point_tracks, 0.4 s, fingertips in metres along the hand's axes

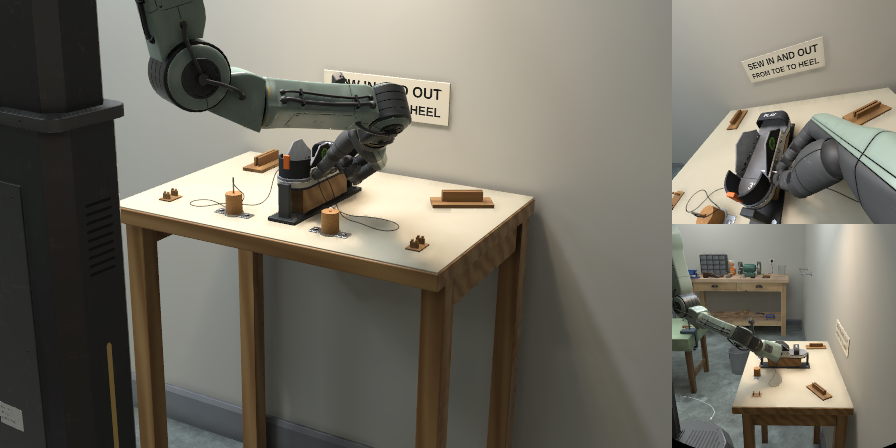R -22 -96 1785, -70 50 50, 54 -8 84, 0, tips 19 46 149, 22 65 150, 8 52 83, -13 49 73. Base. Camera 1380, 1 -95 -33
0: (370.1, 135.2, 1.725)
1: (320.2, 171.1, 1.777)
2: (326.2, 170.7, 1.793)
3 thumb: (0.019, 0.046, 0.149)
4 index: (0.022, 0.065, 0.150)
5 middle: (0.008, 0.052, 0.083)
6 ring: (-0.013, 0.049, 0.073)
base: (0.000, 0.000, 0.000)

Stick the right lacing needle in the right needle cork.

0: (370.6, 136.3, 1.726)
1: (320.7, 172.1, 1.778)
2: (326.7, 171.7, 1.794)
3 thumb: (0.020, 0.052, 0.147)
4 index: (0.023, 0.059, 0.149)
5 middle: (0.008, 0.053, 0.083)
